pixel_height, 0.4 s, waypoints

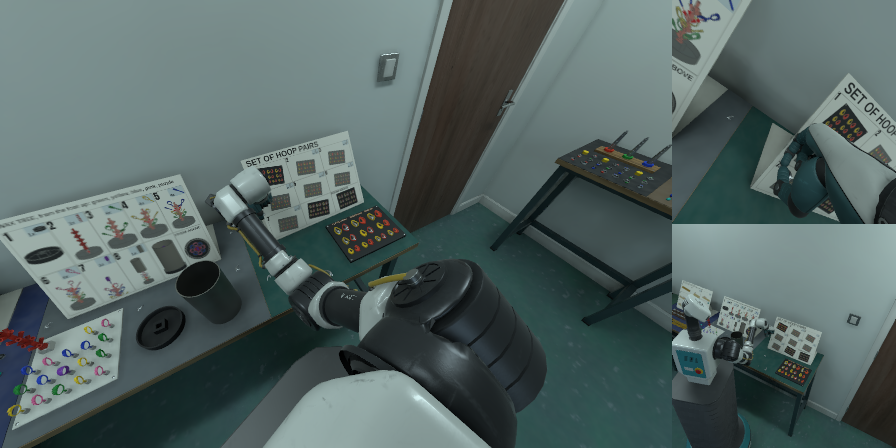R -246 531 526, 5 100 1, -40 1 92, 0, tips 18 38 106, 19 53 108, 6 44 65, -10 41 59, -22 41 53. Base. Head -48 47. Camera 664, 0 74 68, 100 -1 0

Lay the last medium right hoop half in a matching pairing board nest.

R292213122500533497501t500503499i501497497m500501500r500500500l500500500 B500500500
